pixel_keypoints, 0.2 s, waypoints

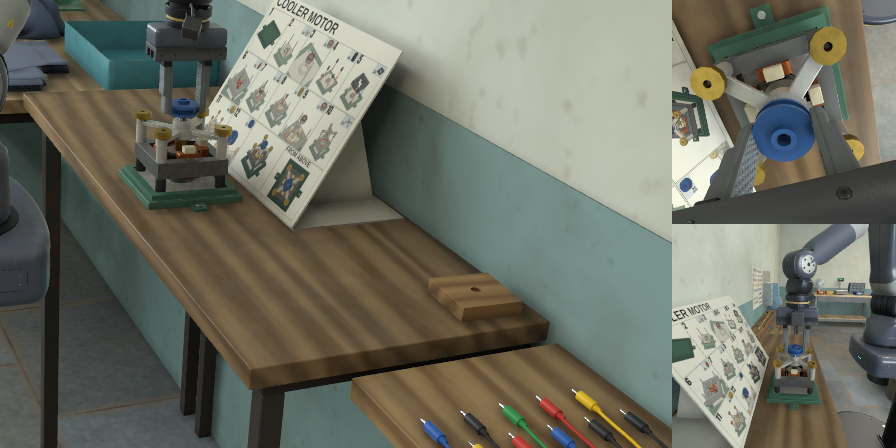R -231 -181 1693, -10 92 37, -89 9 -46, 43. Camera 1442, 10 -92 -37

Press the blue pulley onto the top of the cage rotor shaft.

R352208501364323500331325502
